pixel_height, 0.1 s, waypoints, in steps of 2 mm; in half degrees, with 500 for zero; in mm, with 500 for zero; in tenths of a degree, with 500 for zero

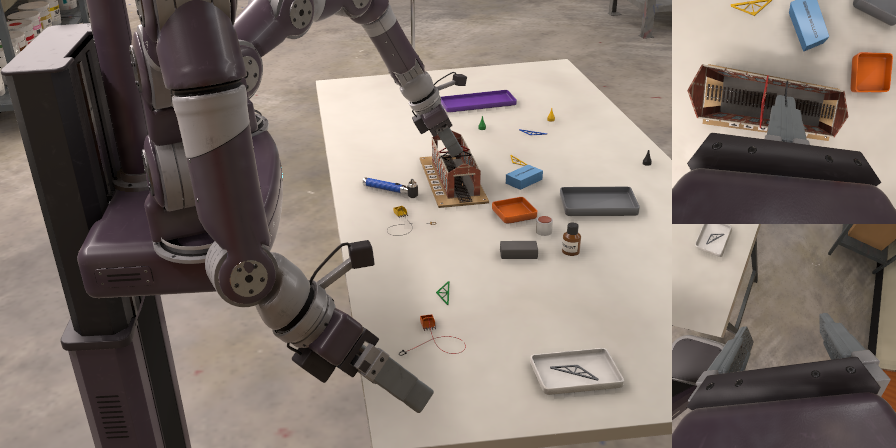R 27 600 706, 67 74 5, 42 -32 -85, 94. L 218 774 1695, 47 88 4, 8 0 -100, 1. Base. Camera 1660, -3 49 87, 100 6 0

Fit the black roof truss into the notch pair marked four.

R394380530 L453149442500501500499 B500499500
